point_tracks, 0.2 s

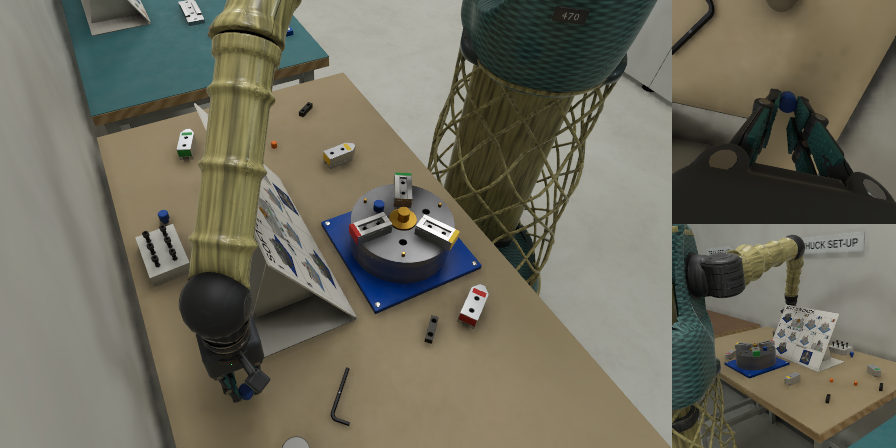R -150 249 783, 0 65 76, -92 29 -25, 20. Base. Camera 832, 1 -65 -76
0: (229.4, 343.5, 0.692)
1: (253.6, 373.9, 0.788)
2: (229.0, 383.3, 0.778)
base: (0.000, 0.000, 0.000)

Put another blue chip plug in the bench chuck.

0: (271.3, 340.2, 0.673)
1: (284.9, 374.3, 0.767)
2: (272.3, 377.5, 0.763)
base: (0.000, 0.000, -0.001)
